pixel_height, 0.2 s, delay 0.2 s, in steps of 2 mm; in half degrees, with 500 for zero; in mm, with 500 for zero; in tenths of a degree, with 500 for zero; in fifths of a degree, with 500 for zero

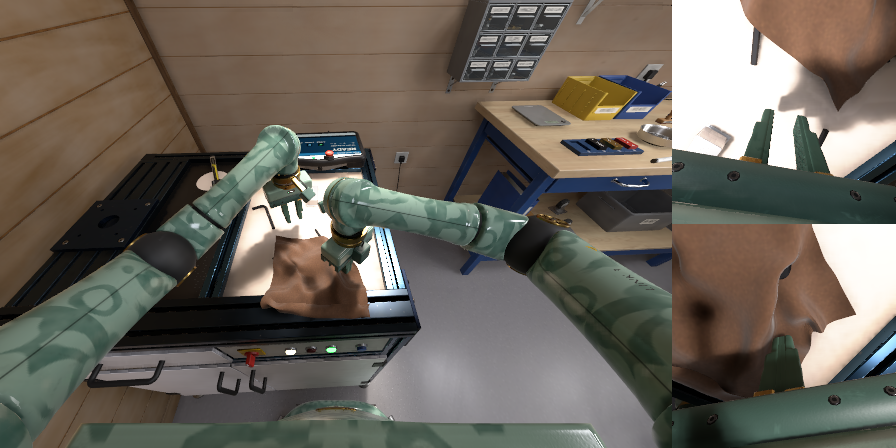R 23 461 270, -1 100 0, 67 0 74, 0. L -117 449 423, -1 100 0, -88 -1 -48, 23. Base. Head 0 49. Camera 1388, 0 75 66, 100 0 0

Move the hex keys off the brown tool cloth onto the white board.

R345266464 L312222470500494500500 B500500500 E500500
